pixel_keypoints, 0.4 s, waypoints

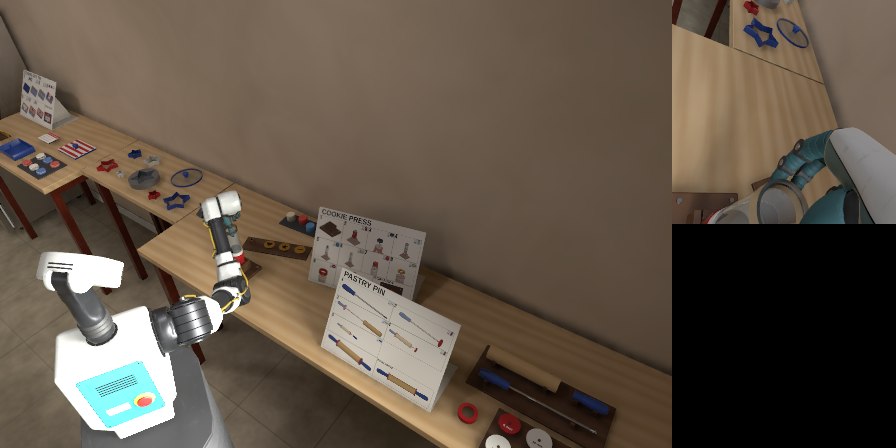R -405 19 1818, 6 76 64, -39 -58 72, 44, tips 14 17 124, 25 75 125, 5 77 125, -9 40 58, -21 41 53. Base. Camera 1380, -6 -76 -64

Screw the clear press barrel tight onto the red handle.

R388471503392514506398503499t505541486i497479495m500479493r499502498l500501498 B500500500
